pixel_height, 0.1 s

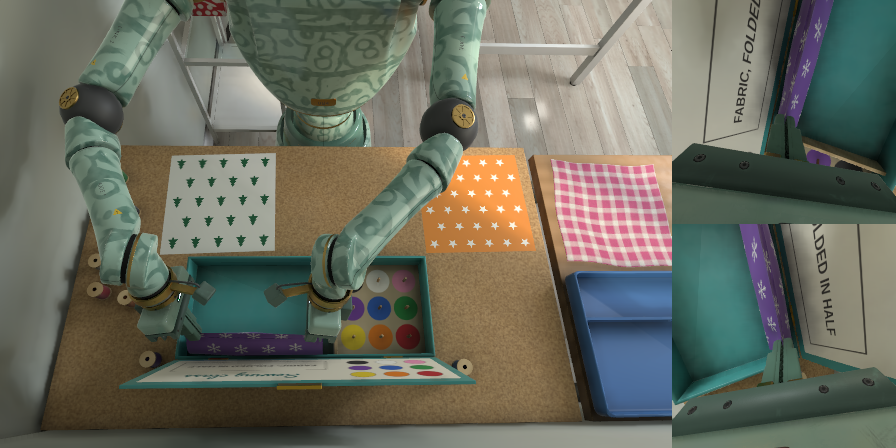R -232 733 82, 20 90 -38, 2 -39 -92, 2. L -23 733 80, -21 90 -38, -1 39 92, 2. Base. Camera 842, 3 93 37, 100 -3 0

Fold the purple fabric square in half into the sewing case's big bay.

R195325098504500500503 L311326099504500500503 B500500500
